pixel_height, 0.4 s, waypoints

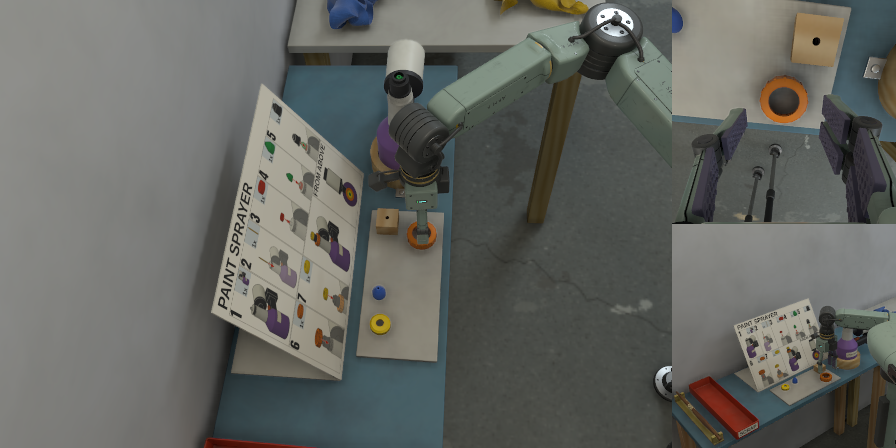R 23 1066 649, 0 100 0, 2 0 100, 68. Base. Camera 1143, -11 85 52, 99 12 0

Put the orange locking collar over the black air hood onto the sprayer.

R421220069500500501500 B500500500
